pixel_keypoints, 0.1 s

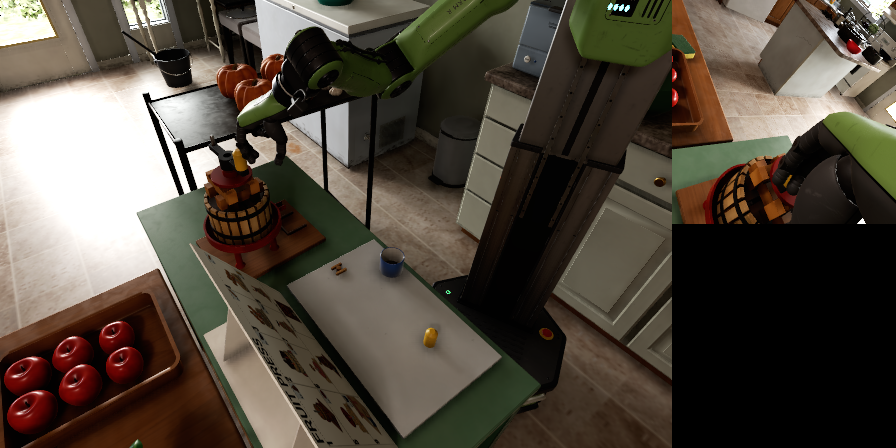R -134 -127 754, 1 67 74, -96 -19 19, 35, tips 15 22 124, 23 72 126, 6 72 125, -10 41 66. Base. Camera 771, -2 -73 -68

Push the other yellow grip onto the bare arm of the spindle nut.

R438340498461424503429421496t500500499i500500500m499500500r500500500 B500500500
